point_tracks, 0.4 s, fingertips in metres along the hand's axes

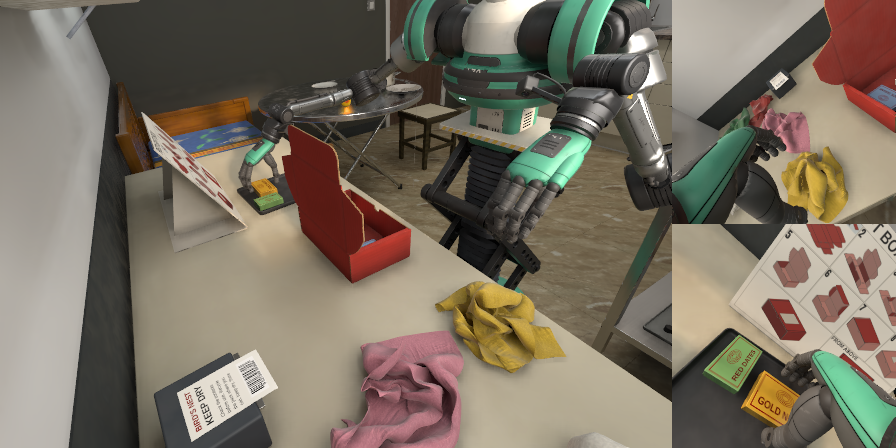R -230 -128 1093, 9 83 54, -85 34 -39, 72, tips 15 3 125, 21 90 125, 4 90 125, -13 91 122, -27 88 109. L 281 -9 537, 8 84 54, 86 -33 39, 78, tips 15 0 124, 21 -93 125, 4 -93 125, -13 -94 121, -27 -95 107. Base. Camera 1298, -8 -84 -54
0: (254.2, 146.5, 1.028)
1: (275.6, 178.4, 1.111)
2: (248.5, 187.1, 1.075)
3 thumb: (0.015, 0.003, 0.125)
4 index: (0.021, 0.090, 0.125)
5 middle: (0.004, 0.090, 0.125)
6 ring: (-0.013, 0.091, 0.122)
7 little: (-0.027, 0.088, 0.109)
10: (534.2, 142.8, 0.472)
11: (536.1, 207.3, 0.556)
12: (494.4, 227.6, 0.518)
13 thumb: (0.015, 0.000, 0.124)
14 index: (0.021, -0.093, 0.125)
15 middle: (0.004, -0.093, 0.125)
16 ring: (-0.013, -0.094, 0.121)
17 little: (-0.027, -0.095, 0.107)
base: (0.000, 0.000, 0.000)

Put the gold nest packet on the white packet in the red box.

0: (255.4, 151.2, 1.035)
1: (276.6, 182.6, 1.119)
2: (249.6, 191.3, 1.082)
3 thumb: (0.015, 0.003, 0.124)
7 little: (-0.028, 0.093, 0.108)
10: (534.3, 142.6, 0.472)
11: (536.2, 207.3, 0.555)
12: (494.6, 227.5, 0.518)
13 thumb: (0.015, -0.001, 0.124)
14 index: (0.021, -0.094, 0.125)
15 middle: (0.004, -0.094, 0.125)
16 ring: (-0.012, -0.094, 0.121)
